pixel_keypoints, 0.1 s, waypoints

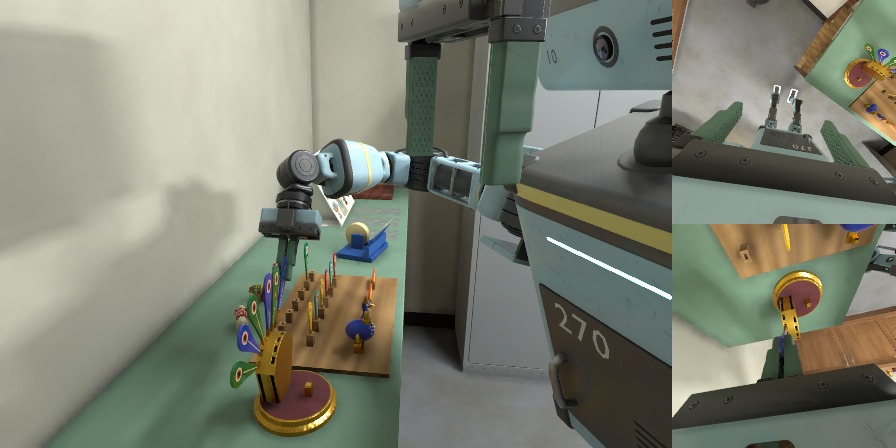R -96 93 835, -10 95 -29, 98 5 -17, 3. L 80 -51 304, 1 96 29, -20 -28 94, 110. Base. Camera 525, -1 -96 -28

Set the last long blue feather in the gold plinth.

R455492494442583494452584495 L628114500580375500668411500 B500500500
